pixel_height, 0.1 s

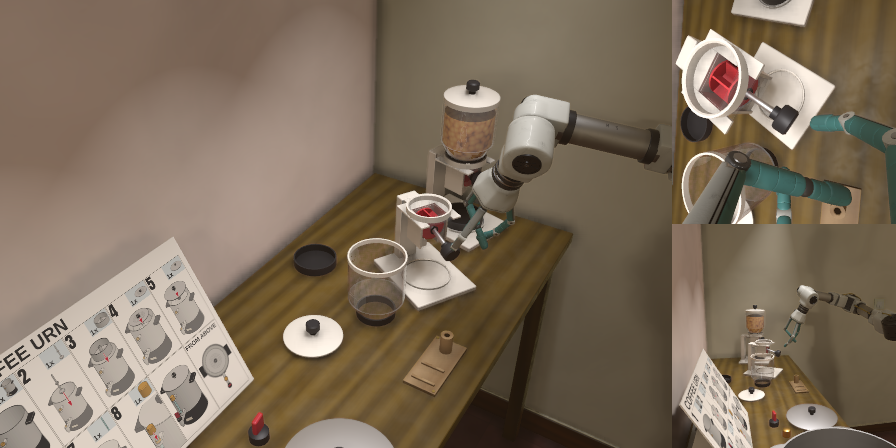R 248 786 1126, -22 88 42, 42 48 -77, 70, tips 0 53 155, 31 18 200, -31 18 200. Base. Camera 986, -1 56 83, 100 1 0

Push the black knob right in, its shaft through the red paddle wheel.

R463232202500500500501t500500500i501500501m500500500 B500500500
